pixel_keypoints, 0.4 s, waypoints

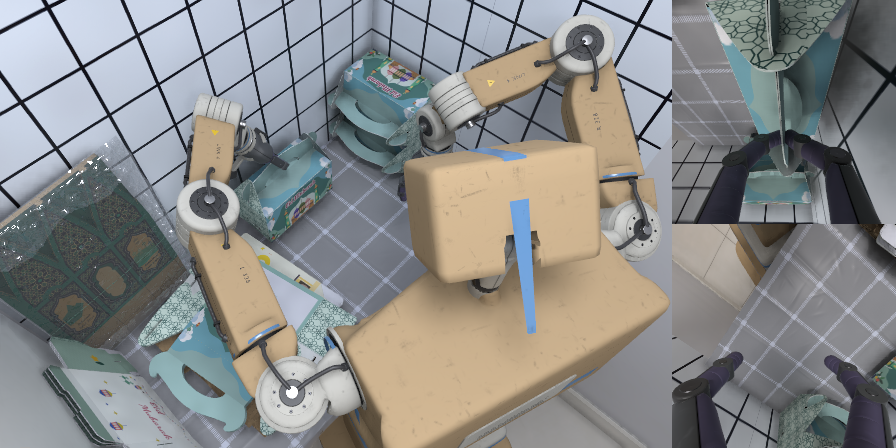R 203 -57 1102, 7 56 83, -99 -8 14, 95, tips 0 -56 146, 0 55 147. L -128 -143 1161, 38 16 91, -73 -56 40, 0, tips 0 7 145, 0 -5 145. Base. Camera 1850, -3 -53 -85

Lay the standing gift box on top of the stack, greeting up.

R598405500618462501568456499i500500500 L405346436439375436446375433t500474483i500537471 B500500500
